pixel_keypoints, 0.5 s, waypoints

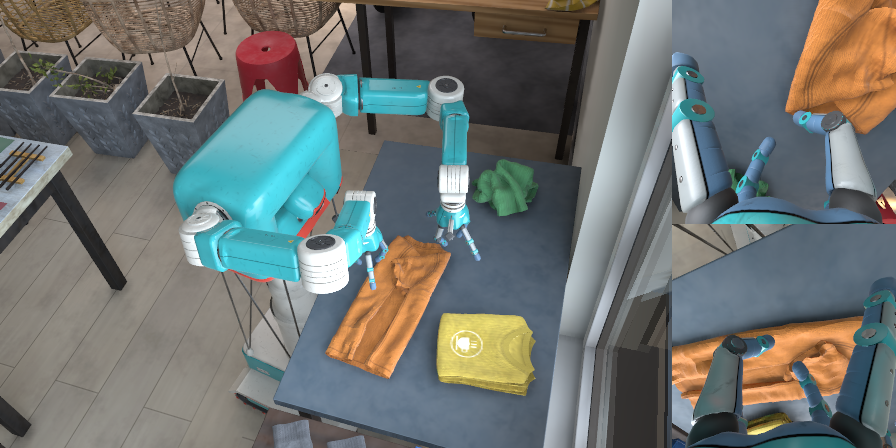R 83 93 1638, 12 64 76, 99 -16 -2, 33, tips 0 -23 123, 96 0 109, 0 23 123, -92 0 112. L 303 37 1650, 12 67 73, -83 47 -30, 32, tips 0 23 123, 96 0 108, 0 -23 123, -96 0 109. Base. Camera 1369, -12 -66 -74

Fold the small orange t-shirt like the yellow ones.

R549460552542507549562497553t500501500i500500501m500500500r496500496 L611478508602529511618521504t500500500i500500501m500500501r500500500 B500500500
